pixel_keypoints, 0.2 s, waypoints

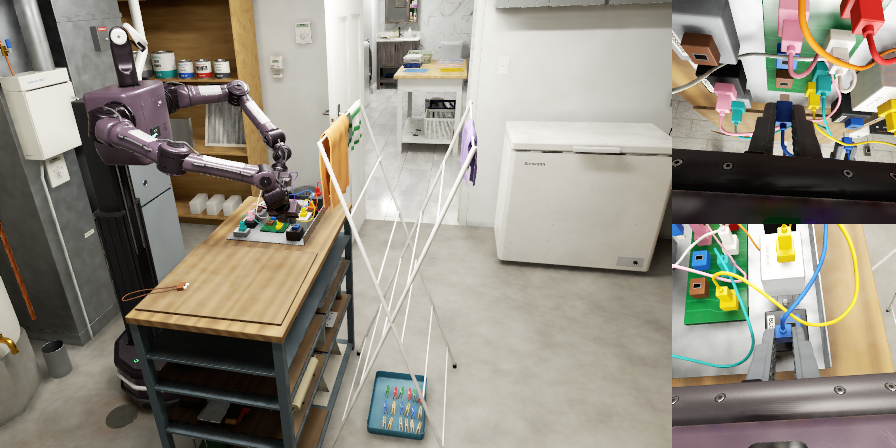R -169 -16 1801, 18 38 91, 97 7 -22, 15. L -256 -97 1981, -13 95 -29, 97 6 -23, 15. Base. Camera 848, -4 -90 -43

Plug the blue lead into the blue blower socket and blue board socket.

R446473504453493503458493504 L442426502440467503435467502 B500500500
